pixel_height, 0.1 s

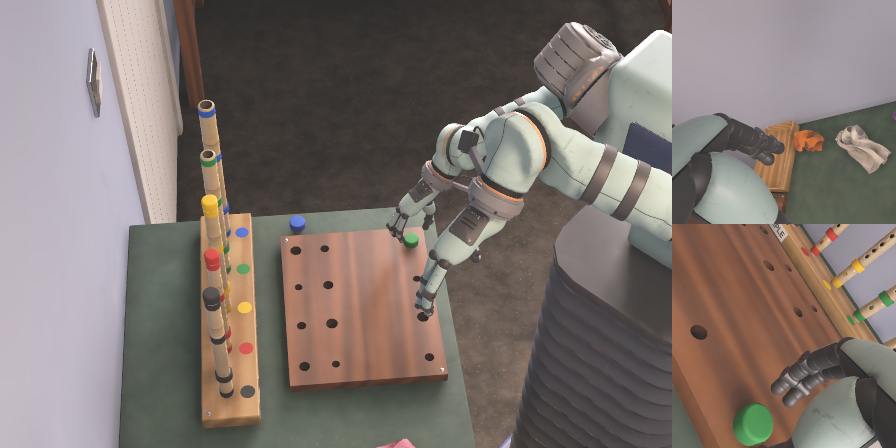R 134 1633 1345, 0 100 0, -91 0 -42, 42, tips 12 12 105, 20 67 106, 6 67 105. L 129 1071 804, 0 100 0, 69 0 73, 81, tips 13 10 103, 18 -89 104, 3 -90 105. Base. Camera 1668, -1 77 64, 100 1 0

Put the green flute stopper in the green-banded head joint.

R411229035500500500501t500500500i500500500m500500500 L449279597 B500500500
